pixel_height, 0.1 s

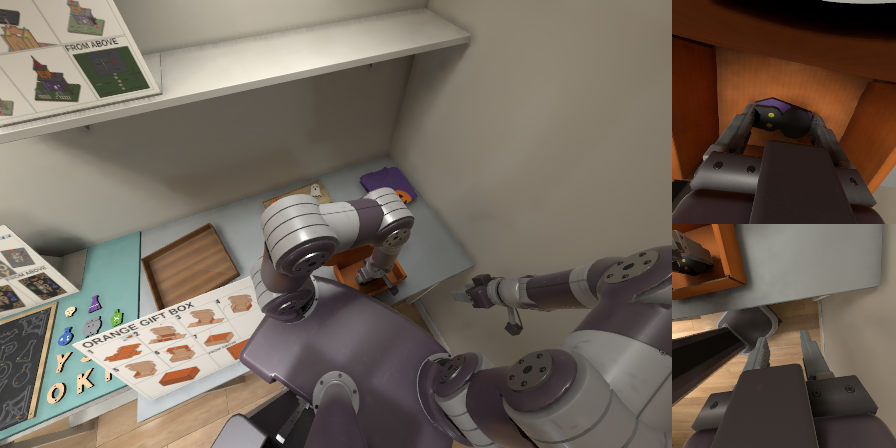R 391 702 174, -18 95 25, 91 6 42, 45. L 122 834 266, -6 99 10, 91 1 41, 79. Base. Camera 863, 0 86 51, 100 0 0

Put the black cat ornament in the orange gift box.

R462291161 L367275028500500500513 B500500500
